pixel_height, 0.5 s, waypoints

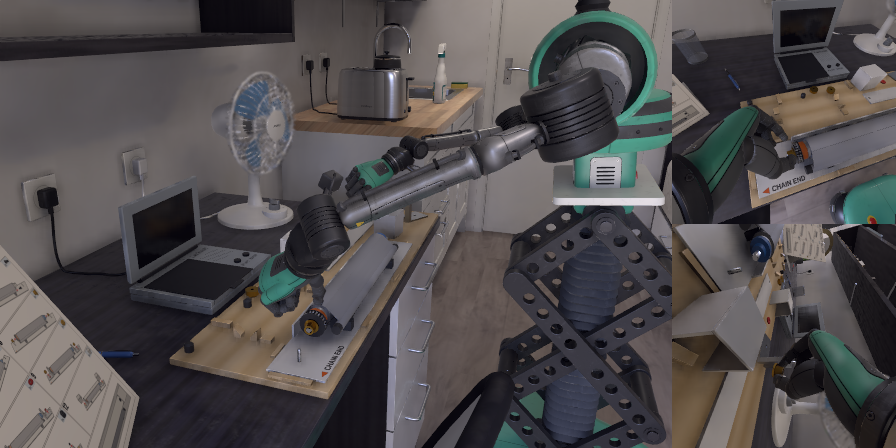R 37 434 1401, -64 74 19, -47 -19 -86, 3, tips 15 34 124, 16 59 125, 7 44 66, -9 41 58, -21 40 53. L -49 401 801, 32 81 49, 93 -17 -32, 13, tips 15 -27 124, 15 -67 125, 7 -43 74, -10 -41 66, -22 -39 60. Base. Camera 511, 0 33 94, 100 0 0

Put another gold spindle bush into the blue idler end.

R361196105463520492497t502512496i502490497m500501497r499502498l500501498 L304298110500500500499t500500500i500501500m500500500r500500500l500500500 B500500500
